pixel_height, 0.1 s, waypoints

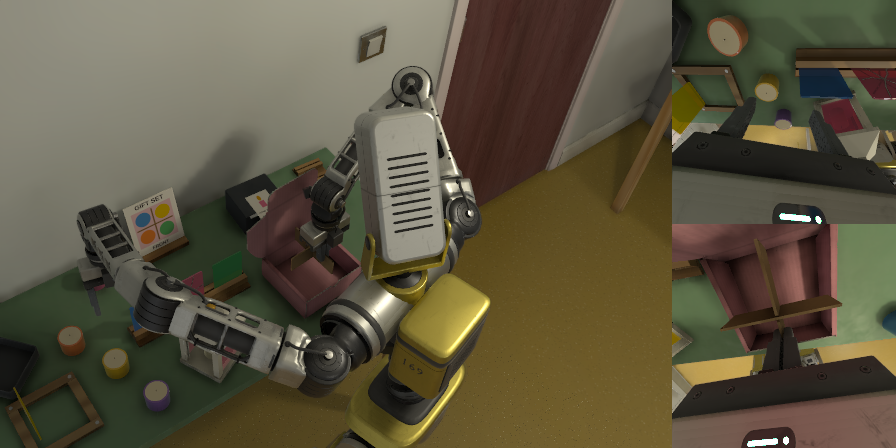R 75 1466 1135, 0 100 0, 75 0 66, 2. L -363 1436 957, 12 96 -27, 92 0 39, 75. Base. Camera 1592, 6 76 64, 100 -7 0

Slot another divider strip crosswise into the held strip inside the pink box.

R321253127500500500502 L111305149500518501500 B500500501
